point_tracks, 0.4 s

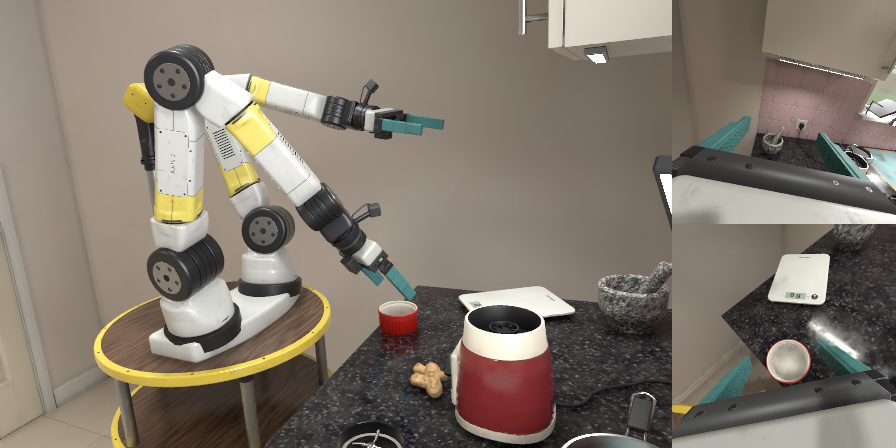R 125 136 1144, 60 65 46, 48 17 -86, 110. L 218 -230 1220, 83 23 -51, -56 25 -79, 110. Camera 506, -8 -97 -23
0: (360.0, 250.6, 1.088)
1: (375.3, 277.2, 1.200)
2: (409.2, 293.0, 1.088)
10: (382.8, 119.1, 1.282)
11: (415.3, 128.6, 1.169)
12: (438.4, 122.9, 1.272)

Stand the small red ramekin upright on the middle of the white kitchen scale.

0: (363.7, 255.3, 1.094)
1: (378.5, 281.3, 1.206)
2: (412.6, 297.4, 1.094)
10: (382.9, 119.2, 1.282)
11: (415.3, 128.7, 1.169)
12: (438.4, 122.9, 1.272)
